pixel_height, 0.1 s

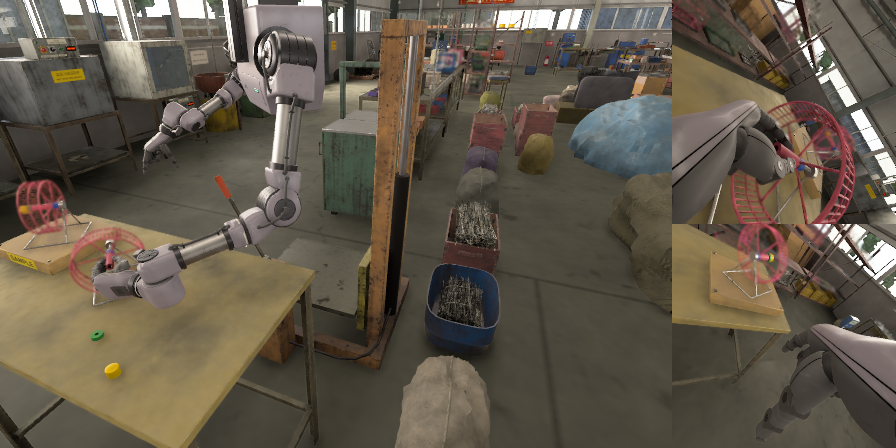R -704 479 1328, 0 100 0, -89 0 -45, 71, tips 15 -12 123, 26 104 124, 5 44 74, -11 40 67, -27 38 60. L -586 520 739, -51 -2 86, 84 -21 50, 9, tips 15 -35 124, 21 -59 125, 5 -59 125, -12 -43 56, -28 -40 50. Base. Camera 625, 0 49 87, 100 1 0

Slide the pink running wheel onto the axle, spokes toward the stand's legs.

R159167146500500500501t500500500i500500500m500500500r500500500l500500500 L109256106500500500491t502487496i499508497m500507497r500500500l500500500 B500500500
